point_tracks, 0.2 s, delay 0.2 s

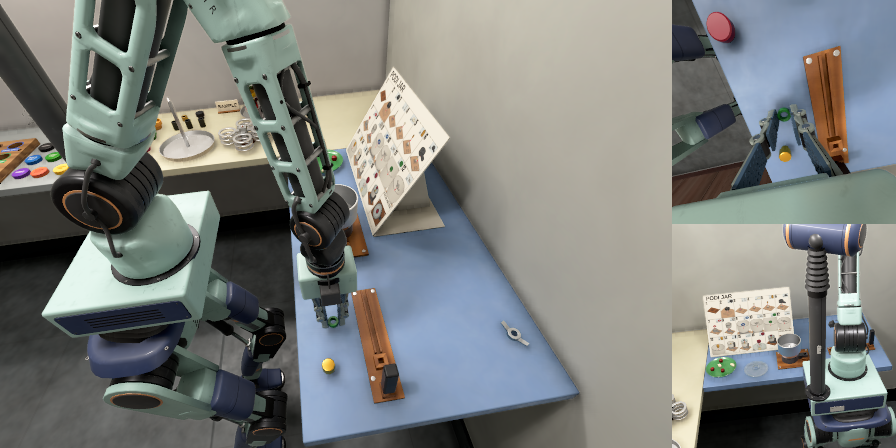R -7 191 652, 6 71 71, 99 -14 6, 22. Base. Camera 1435, -5 -71 -70
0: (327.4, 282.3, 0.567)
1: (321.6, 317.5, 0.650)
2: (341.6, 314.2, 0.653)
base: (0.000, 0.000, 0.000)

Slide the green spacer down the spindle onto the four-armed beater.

0: (327.7, 234.4, 0.584)
1: (322.9, 274.6, 0.668)
2: (340.6, 271.9, 0.670)
